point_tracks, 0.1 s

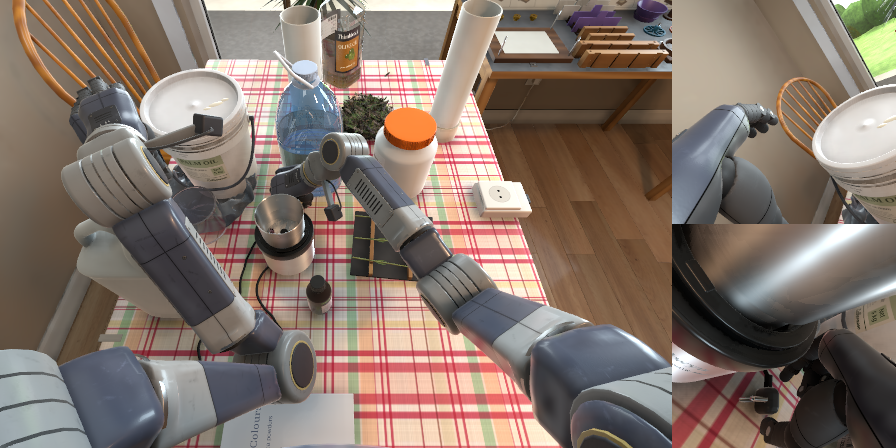R -103 -43 764, -3 30 95, -99 9 -6, 25, tips 15 19 124, 15 75 126, 6 43 74, -10 41 66, -22 39 60. L -299 -138 501, -25 3 97, 49 87 10, 96, tips 15 23 117, 21 -117 118, 4 -117 119, -12 -118 115, -28 -114 95. Base. Head 0 57. Camera 656, 0 -54 -84
0: (285.4, 183.7, 0.649)
1: (301.1, 203.8, 0.765)
2: (281.9, 205.4, 0.762)
3: (0.015, 0.019, 0.124)
4: (0.015, 0.075, 0.126)
5: (0.006, 0.043, 0.074)
6: (-0.010, 0.041, 0.066)
7: (-0.022, 0.039, 0.060)
10: (108.7, 103.7, 0.385)
11: (162.2, 167.0, 0.507)
12: (121.2, 100.2, 0.496)
13: (0.015, 0.023, 0.117)
14: (0.021, -0.117, 0.118)
15: (0.004, -0.117, 0.119)
16: (-0.012, -0.118, 0.115)
17: (-0.028, -0.114, 0.095)
base: (0.000, 0.000, 0.000)
head: (0.001, 1.001)

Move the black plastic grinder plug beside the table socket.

0: (286.1, 186.5, 0.659)
1: (301.3, 205.8, 0.775)
2: (282.3, 207.5, 0.772)
3: (0.015, 0.019, 0.125)
4: (0.015, 0.074, 0.126)
7: (-0.021, 0.039, 0.060)
10: (108.7, 103.8, 0.385)
11: (162.2, 167.0, 0.507)
12: (121.2, 100.2, 0.496)
16: (-0.013, -0.118, 0.115)
head: (-0.002, 1.000)
